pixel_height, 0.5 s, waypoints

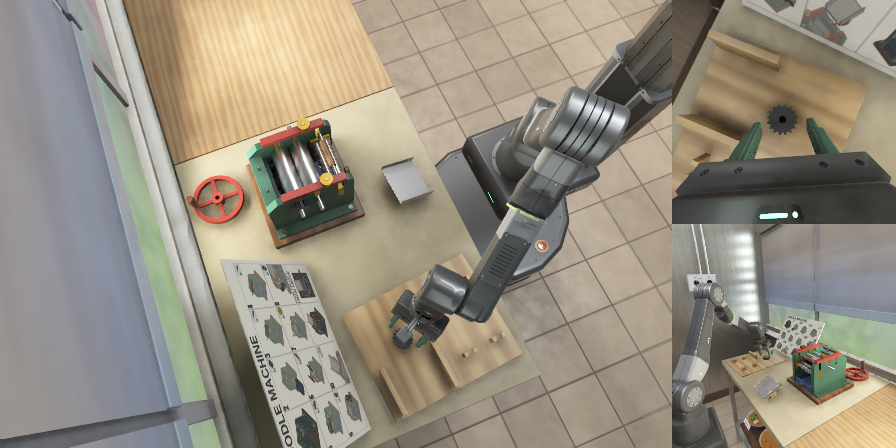R 128 1096 98, -21 94 -28, -81 0 59, 64. Base. Camera 1144, -3 95 31, 100 3 0

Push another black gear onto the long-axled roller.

R402337025500500500500 B500500500
